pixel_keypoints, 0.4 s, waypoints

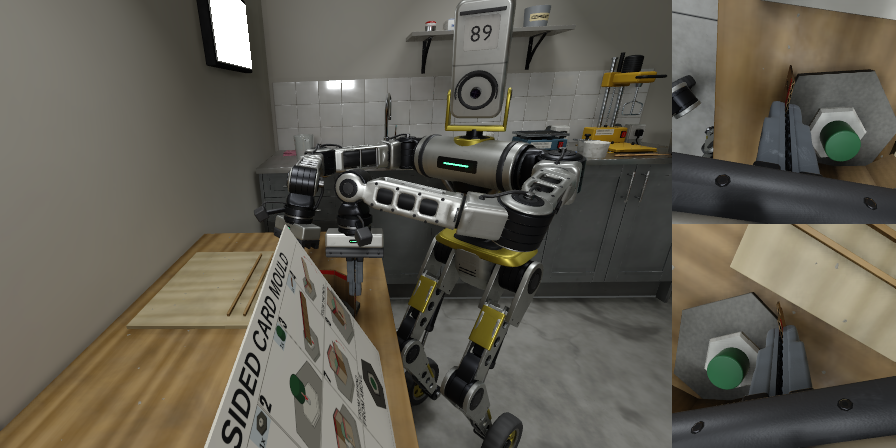R -102 110 767, -16 97 20, -64 -25 72, 2. L 39 131 691, 2 97 23, -100 0 10, 2. Base. Camera 1276, -3 -93 -36

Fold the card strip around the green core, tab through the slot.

R461498506458581477448577475 L515508521507594502521596496 B500500500
